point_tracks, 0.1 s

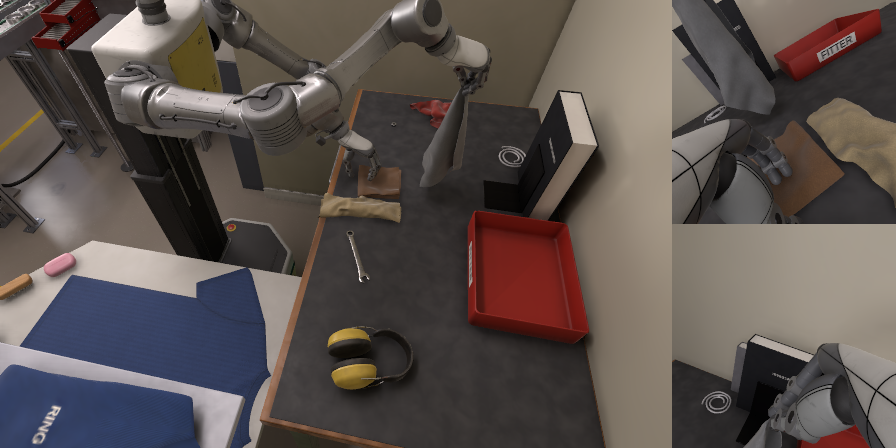R 308 -335 913, 20 34 92, 96 10 -25, 0, tips 18 47 135, 24 56 136, 6 54 137, -11 51 131. L 79 -157 1235, 6 72 69, -98 -9 18, 44, tips 14 -21 135, 25 -81 135, 7 -81 136, -11 -81 131. Base. Camera 1820, -1 -62 -78
0: (471.6, 42.3, 0.803)
1: (461.1, 81.3, 0.916)
2: (469.9, 81.4, 0.911)
3: (0.018, 0.047, 0.135)
4: (0.024, 0.056, 0.136)
5: (0.006, 0.054, 0.137)
6: (-0.011, 0.051, 0.131)
10: (359.3, 141.0, 1.152)
11: (350.0, 173.0, 1.240)
12: (369.8, 174.3, 1.229)
13: (0.014, -0.021, 0.135)
14: (0.025, -0.081, 0.135)
15: (0.007, -0.081, 0.136)
16: (-0.011, -0.081, 0.131)
base: (0.000, 0.000, 0.000)

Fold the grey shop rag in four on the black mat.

0: (471.6, 42.2, 0.803)
1: (461.1, 81.2, 0.916)
2: (469.9, 81.3, 0.911)
3: (0.021, 0.071, 0.124)
4: (0.021, 0.040, 0.130)
5: (0.006, 0.044, 0.131)
6: (-0.011, 0.052, 0.131)
10: (359.3, 142.6, 1.157)
11: (349.7, 174.2, 1.245)
12: (369.3, 175.6, 1.234)
13: (0.014, -0.020, 0.135)
